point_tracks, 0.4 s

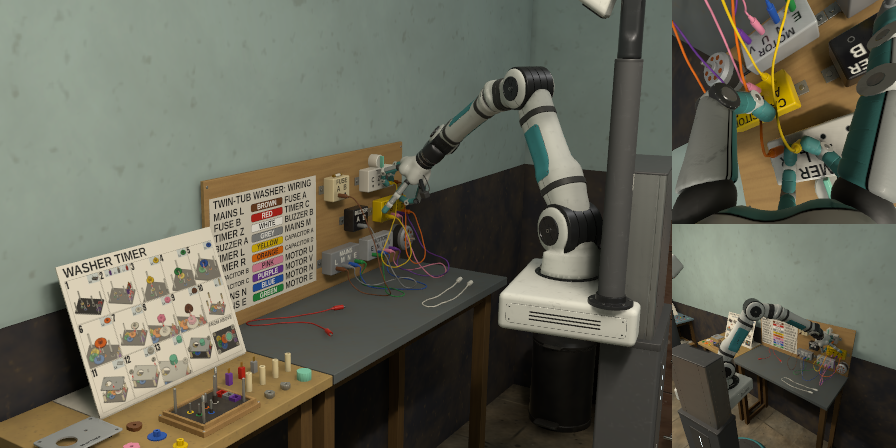R 175 -95 2516, -53 56 63, -63 -76 15, 49, tips 0 -29 132, 113 -37 129, 11 32 132, -13 32 133, -113 -37 129. Base. Camera 721, 0 -97 -22
0: (416.6, 167.1, 2.439)
1: (400.4, 199.9, 2.510)
2: (385.7, 182.7, 2.521)
3: (0.000, -0.029, 0.132)
4: (0.113, -0.037, 0.129)
5: (0.011, 0.032, 0.132)
6: (-0.013, 0.032, 0.133)
7: (-0.113, -0.037, 0.129)
base: (0.000, 0.000, 0.000)

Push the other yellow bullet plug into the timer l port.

0: (425.4, 163.3, 2.425)
1: (407.1, 196.9, 2.489)
2: (393.4, 179.5, 2.502)
5: (0.006, 0.032, 0.133)
6: (-0.006, 0.032, 0.132)
7: (-0.114, -0.037, 0.128)
